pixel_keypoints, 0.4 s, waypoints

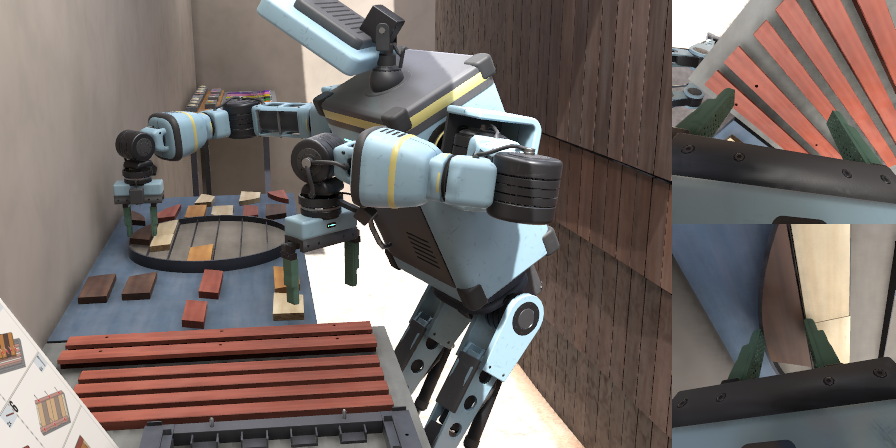R -466 16 2000, 1 96 28, 100 -3 8, 47. L -21 100 1322, 2 96 27, -75 19 -63, 110. Base. Camera 583, -2 -96 -27

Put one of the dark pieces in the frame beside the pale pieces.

R303437500290510500324509501 L484483500
